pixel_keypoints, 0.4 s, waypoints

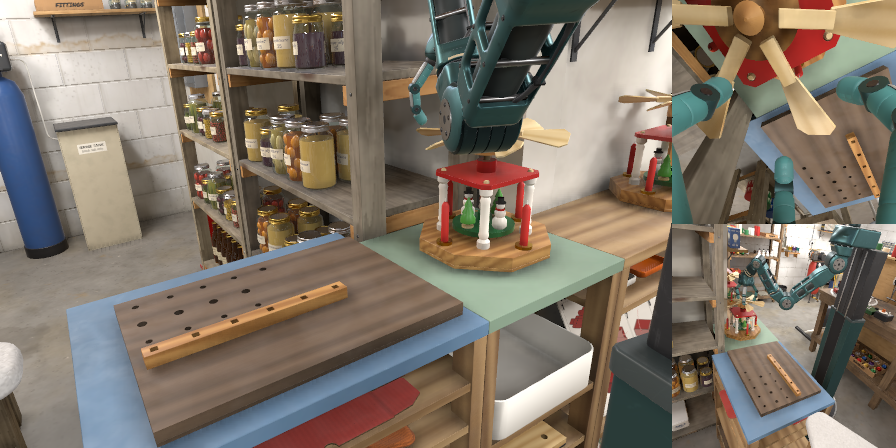R 207 -194 851, 6 93 37, -48 36 -80, 91, tips 0 -54 152, 47 27 152, -47 27 152. Base. Camera 1213, -6 -93 -36

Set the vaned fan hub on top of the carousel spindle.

R568243460570345472567364448t500500500i500500500m500500500 B500500500
